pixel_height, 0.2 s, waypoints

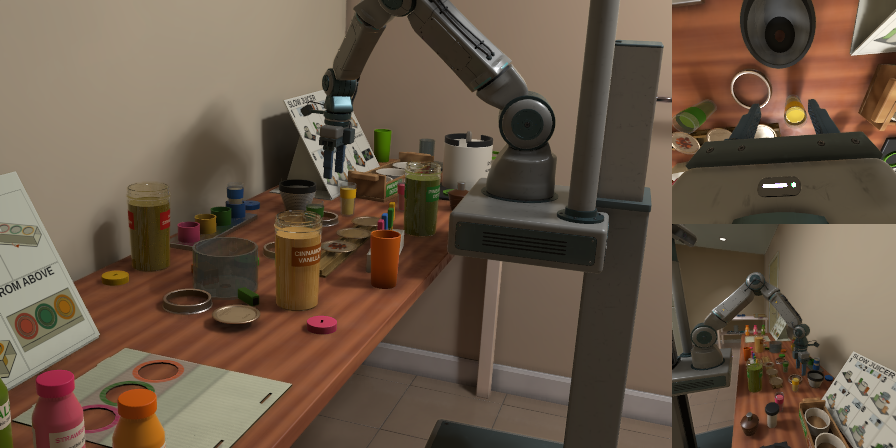R 6 452 2044, -4 100 2, 36 0 93, 68. Base. Camera 569, 1 28 96, 100 -3 0

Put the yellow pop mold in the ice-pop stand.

R342173108499500496500 B500500500
